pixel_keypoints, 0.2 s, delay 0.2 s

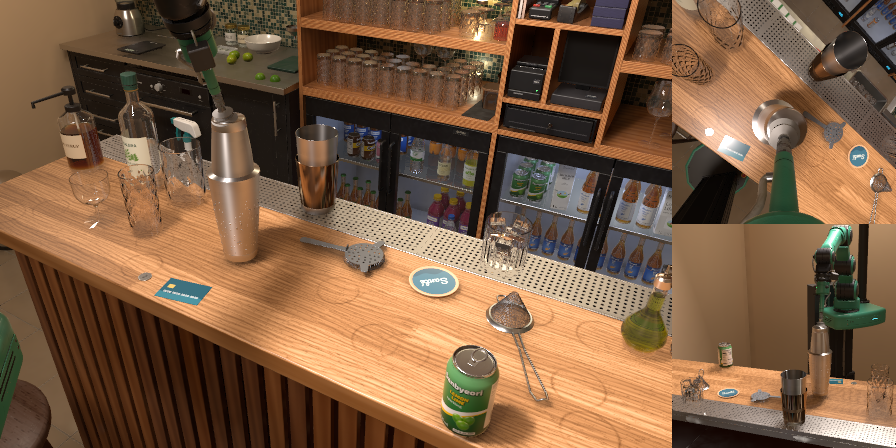R -185 -174 957, 14 64 75, 94 -32 9, 0. Camera 631, 0 -85 -52

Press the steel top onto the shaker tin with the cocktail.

R366246492383341494395335494
